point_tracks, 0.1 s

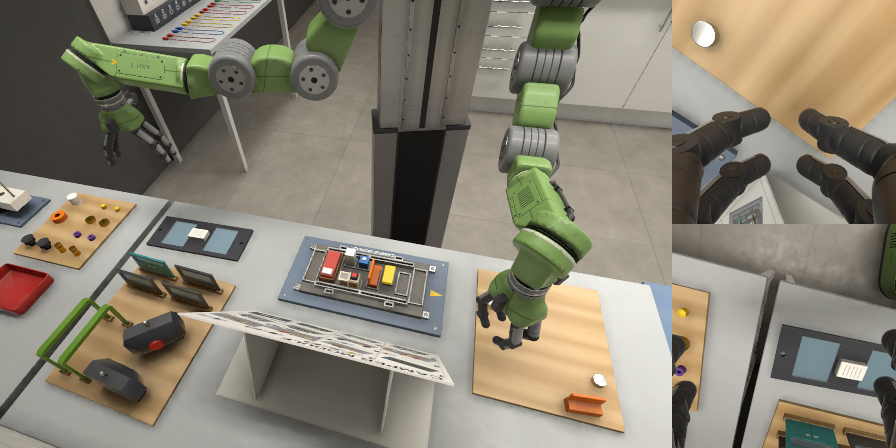R -508 -177 970, 6 67 74, 100 -3 -5, 126, tips 18 -74 147, 18 74 147, -18 74 147, -18 -74 147. L 310 194 698, 5 66 75, 35 69 -64, 18, tips 18 17 147, 18 -17 146, -18 -17 146, -18 17 147. Base. Camera 776, -6 -67 -74
0: (118.6, 115.0, 0.881)
1: (114.2, 156.5, 0.974)
2: (168.4, 154.3, 0.966)
3: (0.018, -0.074, 0.147)
4: (0.018, 0.074, 0.147)
5: (-0.018, 0.074, 0.147)
6: (-0.018, -0.074, 0.147)
10: (519.5, 292.9, 0.608)
11: (505.8, 335.0, 0.686)
12: (493.0, 317.6, 0.710)
13: (0.018, 0.017, 0.147)
14: (0.018, -0.017, 0.146)
15: (-0.018, -0.017, 0.146)
16: (-0.018, 0.017, 0.147)
base: (0.000, 0.000, 0.000)

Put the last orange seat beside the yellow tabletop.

0: (118.7, 114.9, 0.881)
1: (114.2, 156.5, 0.974)
2: (168.4, 154.3, 0.966)
10: (553.1, 309.7, 0.585)
11: (534.0, 352.2, 0.661)
12: (522.5, 332.6, 0.687)
13: (0.018, 0.016, 0.147)
16: (-0.018, 0.018, 0.146)
